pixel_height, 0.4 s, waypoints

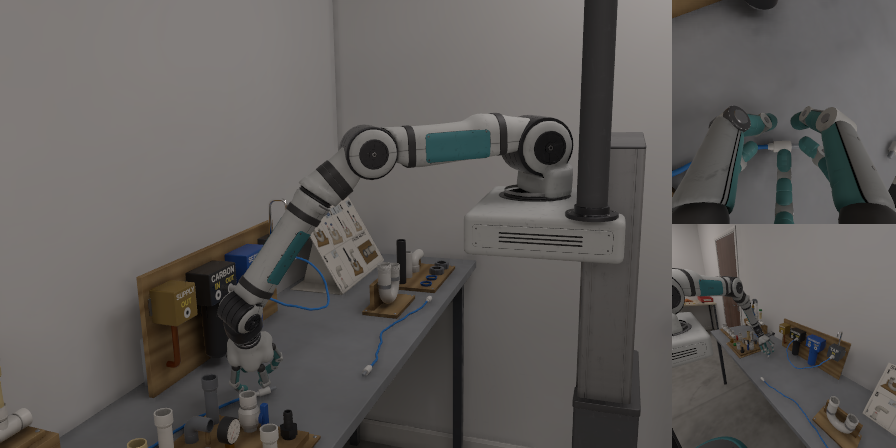R -207 654 1419, 1 80 61, 92 23 -32, 36, tips 0 -26 147, 25 -8 147, 16 21 147, -15 21 146, -43 -10 151. Base. Camera 711, -1 22 98, 100 4 0

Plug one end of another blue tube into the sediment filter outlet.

R256359087478547519501t500500500i500500500m500500500r500500500l518502496 B500500500
